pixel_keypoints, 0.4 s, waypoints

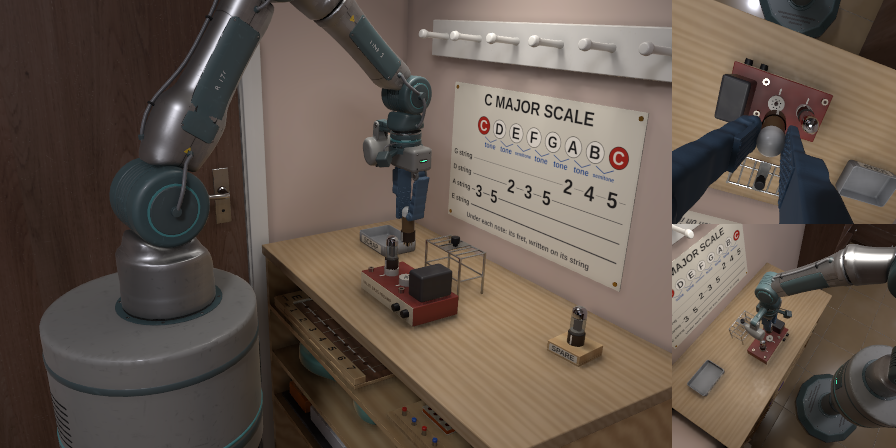R 145 -24 1306, 3 94 35, -50 -29 82, 25. Base. Camera 1483, -1 -94 -34

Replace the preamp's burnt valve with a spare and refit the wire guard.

R557373542564452558556449538 B500500500
